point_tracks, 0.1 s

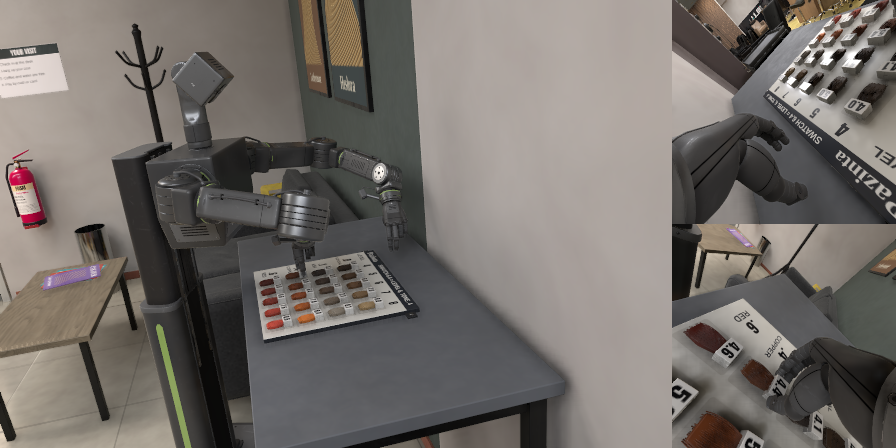R -95 128 1496, 11 94 31, -21 -28 93, 22, tips 13 21 105, 19 55 105, 5 55 105, -9 36 47, -18 36 43. L 160 55 1530, 11 94 31, -4 -31 95, 52, tips 12 -7 105, 20 -71 105, 5 -72 105, -8 -34 55, -18 -33 50. Base. Camera 602, -11 -94 -31
0: (295.2, 228.6, 1.459)
1: (302.1, 271.7, 1.477)
2: (299.8, 266.2, 1.516)
3: (0.013, 0.021, 0.105)
4: (0.019, 0.055, 0.105)
5: (0.005, 0.055, 0.105)
6: (-0.009, 0.036, 0.047)
7: (-0.018, 0.036, 0.043)
10: (387.6, 202.2, 1.493)
11: (389.3, 237.9, 1.565)
12: (392.7, 246.7, 1.496)
13: (0.012, -0.007, 0.105)
14: (0.020, -0.071, 0.105)
15: (0.005, -0.072, 0.105)
16: (-0.008, -0.034, 0.055)
17: (-0.018, -0.033, 0.050)
base: (0.000, 0.000, 0.000)

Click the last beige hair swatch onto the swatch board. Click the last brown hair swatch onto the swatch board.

0: (295.9, 232.5, 1.462)
1: (302.5, 274.4, 1.487)
2: (301.0, 270.9, 1.512)
3: (0.016, 0.052, 0.092)
4: (0.018, 0.038, 0.099)
5: (0.004, 0.040, 0.098)
7: (-0.018, 0.035, 0.043)
14: (0.020, -0.072, 0.105)
15: (0.005, -0.071, 0.105)
17: (-0.018, -0.033, 0.049)
